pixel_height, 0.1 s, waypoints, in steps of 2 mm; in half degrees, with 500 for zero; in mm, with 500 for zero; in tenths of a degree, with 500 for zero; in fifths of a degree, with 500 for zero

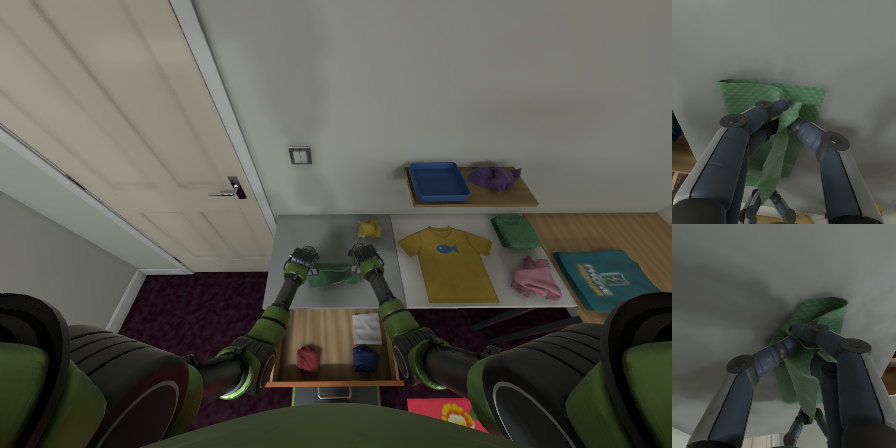R 82 951 424, -13 99 -5, -7 -6 -100, 0, tips 0 10 139, 12 16 143, -12 9 149. L -98 949 409, 12 99 -5, -10 6 99, 0, tips 0 3 145, 12 -4 147, -12 -4 146. Base. Head 0 55. Camera 1778, 0 82 57, 100 0 0

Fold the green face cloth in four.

R354268414t500517488i500490496m500470483 L313269414t500471480i500525486m500524486 B500500500 E499500
